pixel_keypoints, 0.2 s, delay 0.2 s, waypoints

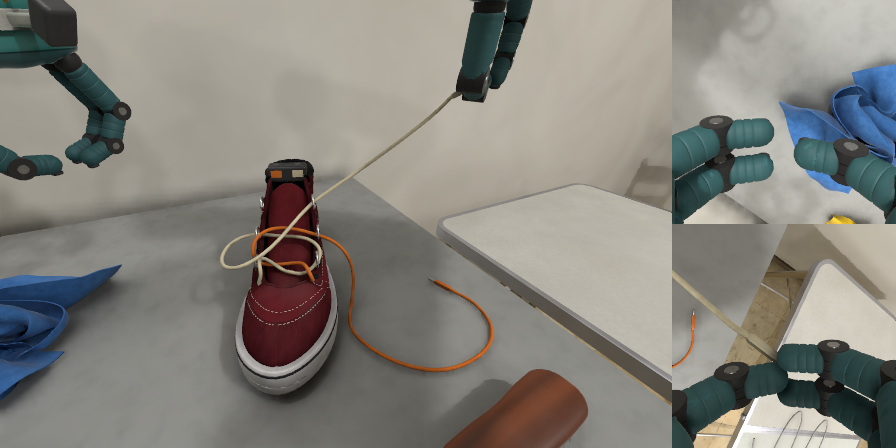R 142 -133 290, 23 52 82, 47 -80 38, 0, tips 0 -7 129, 12 4 130, -12 3 130. L -248 -52 279, -1 82 57, -43 51 -75, 11, tips 0 14 129, 12 -14 131, -12 -13 131. Base. Head -12 30. Camera 1059, 0 -86 -50

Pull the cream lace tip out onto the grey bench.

R734078448677270464682252466t500502498i500498499m500499499 L155183500216428494256407506t500500500i500500500m500500500 B500500500
